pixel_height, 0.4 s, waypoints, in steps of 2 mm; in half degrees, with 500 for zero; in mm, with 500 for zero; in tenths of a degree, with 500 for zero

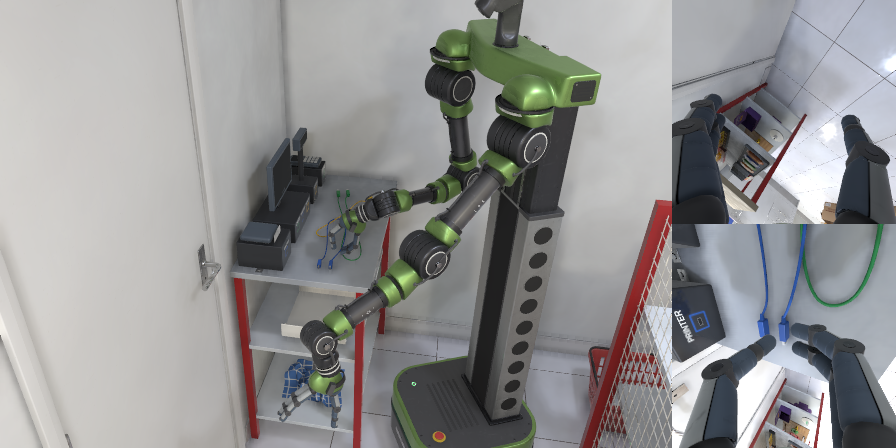R 9 1186 1765, -41 91 2, 91 41 -6, 16, tips 0 -17 145, 12 16 147, -12 16 147. L -71 1262 1091, -40 88 -27, 88 45 18, 126, tips 0 75 145, 12 -74 147, -12 -74 147. Base. Camera 2116, 0 53 85, 100 0 0

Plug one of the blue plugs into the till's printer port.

R335260442500506500501t500500500i500501500m500501500 L308417427
